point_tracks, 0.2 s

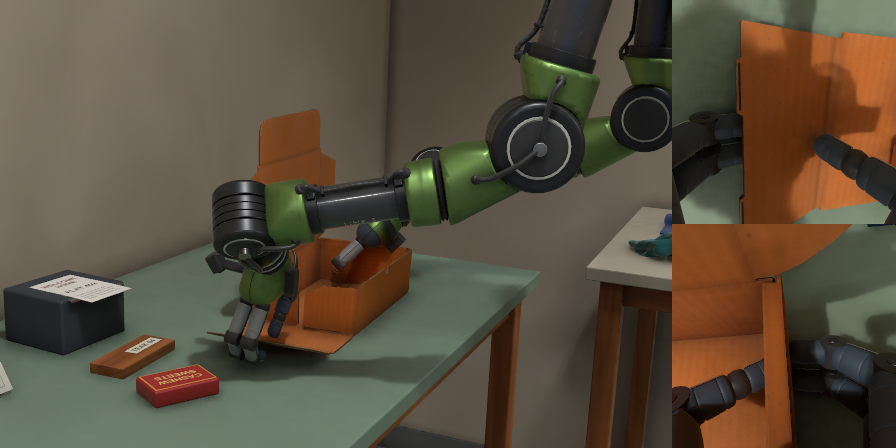R -1 81 1608, -63 66 41, 38 -19 90, 4, tips 0 -11 127, 12 11 129, -12 11 129. L -98 166 1270, -9 88 46, 42 -38 82, 41, tips 0 30 129, 12 -29 131, -12 -29 130. Base. Camera 455, 3 -97 -22
0: (380.3, 224.0, 1.559)
1: (331.6, 272.5, 1.597)
2: (337.1, 269.1, 1.619)
3: (0.000, -0.011, 0.127)
4: (0.012, 0.011, 0.129)
5: (-0.012, 0.011, 0.129)
10: (266.8, 269.8, 1.215)
11: (272.9, 336.0, 1.295)
12: (250.6, 358.5, 1.244)
13: (0.000, 0.030, 0.129)
14: (0.012, -0.029, 0.131)
15: (-0.012, -0.029, 0.130)
base: (0.000, 0.000, 0.000)

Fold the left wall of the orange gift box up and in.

0: (380.8, 229.4, 1.560)
1: (332.1, 276.7, 1.601)
2: (336.6, 273.8, 1.619)
3: (0.000, -0.003, 0.123)
4: (0.012, 0.005, 0.127)
5: (-0.012, 0.005, 0.127)
10: (273.8, 254.6, 1.227)
11: (278.3, 320.8, 1.307)
12: (256.3, 342.4, 1.257)
15: (-0.012, -0.029, 0.131)
